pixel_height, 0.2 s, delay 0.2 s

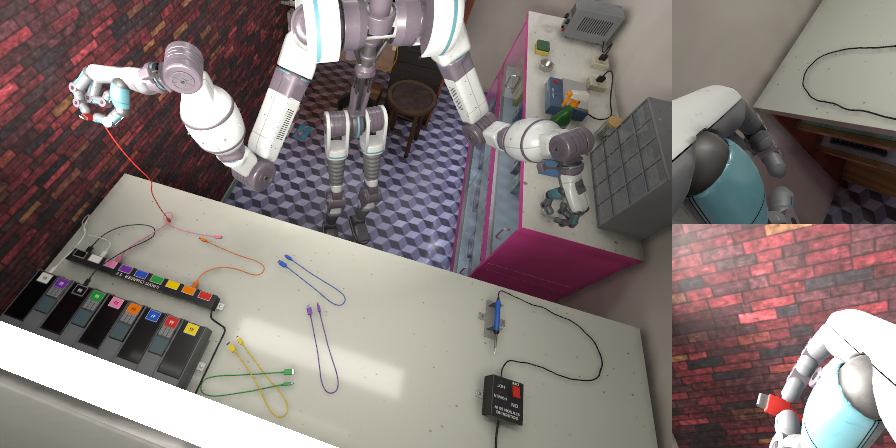R -538 567 595, -57 63 -52, -81 -32 49, 2, tips 23 43 133, 27 74 135, 9 56 79. L 757 900 568, 1 100 0, -54 1 84, 2, tips 24 -42 133, 27 -75 135, 9 -54 93. Base. Camera 1102, 4 86 50, 100 -5 0

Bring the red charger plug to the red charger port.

R118151440500499494498t500504498i501494497m500499501 L552216202500500500501t500500500i499500499m500500501 B500500500
